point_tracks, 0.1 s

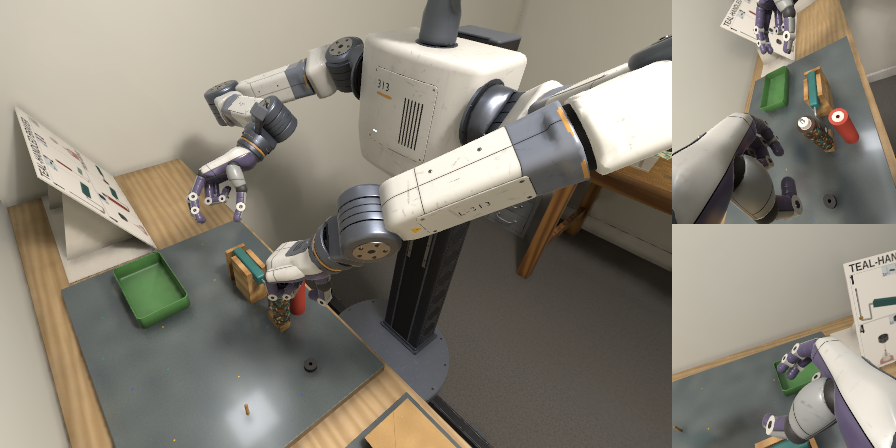R -220 -16 706, 3 99 -12, -100 2 -9, 52, tips 15 13 124, 23 80 125, 6 80 125, -10 40 66, -21 39 60. L -58 114 597, -3 78 62, 90 29 -32, 16, tips 17 -24 106, 18 -67 107, 7 -44 74, -10 -40 66, -22 -39 59. Base. Camera 647, 4 -79 -62
0: (218.3, 152.7, 0.720)
1: (237.3, 214.3, 0.709)
2: (198.2, 214.9, 0.703)
3: (0.015, 0.013, 0.124)
4: (0.023, 0.080, 0.125)
5: (0.006, 0.080, 0.125)
6: (-0.010, 0.040, 0.066)
7: (-0.021, 0.039, 0.060)
10: (296.5, 237.3, 0.522)
11: (308.6, 298.6, 0.591)
12: (289.1, 290.7, 0.602)
13: (0.017, -0.024, 0.106)
14: (0.018, -0.067, 0.107)
15: (0.007, -0.044, 0.074)
16: (-0.010, -0.040, 0.066)
17: (-0.022, -0.039, 0.059)
base: (0.000, 0.000, 0.000)

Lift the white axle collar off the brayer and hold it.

0: (218.1, 152.6, 0.720)
1: (237.1, 214.2, 0.709)
2: (198.1, 214.9, 0.703)
10: (286.9, 226.9, 0.540)
11: (298.5, 287.3, 0.609)
12: (281.7, 280.7, 0.619)
13: (0.017, -0.028, 0.106)
14: (0.018, -0.066, 0.108)
15: (0.006, -0.044, 0.075)
16: (-0.010, -0.040, 0.067)
17: (-0.021, -0.039, 0.059)
